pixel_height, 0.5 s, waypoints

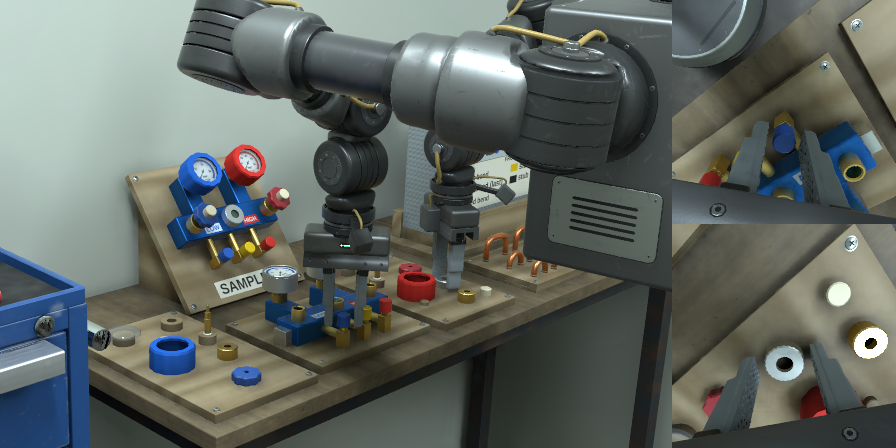R 196 578 1647, 0 100 0, 32 0 -95, 45. L 33 552 1393, 0 100 1, -100 0 5, 28. Base. Camera 595, 1 29 96, 100 -4 0

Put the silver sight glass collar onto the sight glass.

R445276014500500500477 L343314044499500500500 B500500500
